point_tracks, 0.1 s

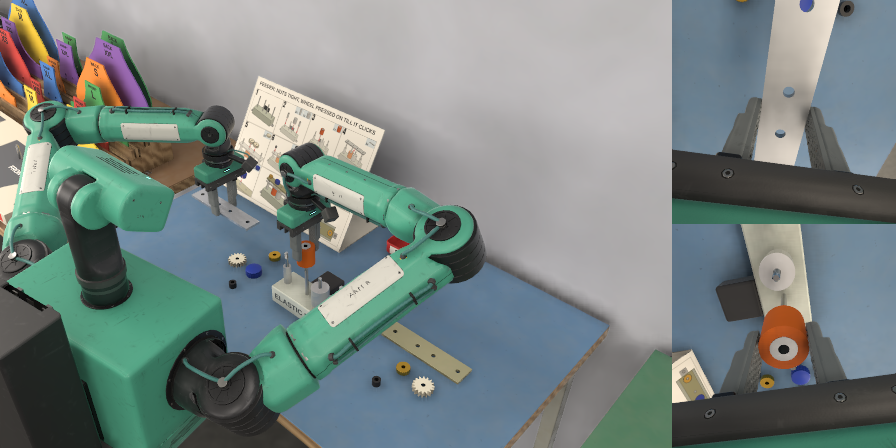R -64 54 1450, 0 80 59, -69 43 -59, 39. L -262 -43 1609, -1 81 59, -69 43 -59, 39. Base. Camera 1924, 0 -81 -59
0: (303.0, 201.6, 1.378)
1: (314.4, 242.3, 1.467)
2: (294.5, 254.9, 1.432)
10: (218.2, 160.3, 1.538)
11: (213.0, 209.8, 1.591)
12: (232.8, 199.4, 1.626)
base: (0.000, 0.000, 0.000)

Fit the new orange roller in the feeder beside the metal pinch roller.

0: (303.1, 203.6, 1.380)
1: (313.7, 244.6, 1.467)
2: (295.5, 256.2, 1.436)
10: (218.1, 160.2, 1.538)
11: (214.0, 209.1, 1.593)
12: (231.9, 199.7, 1.624)
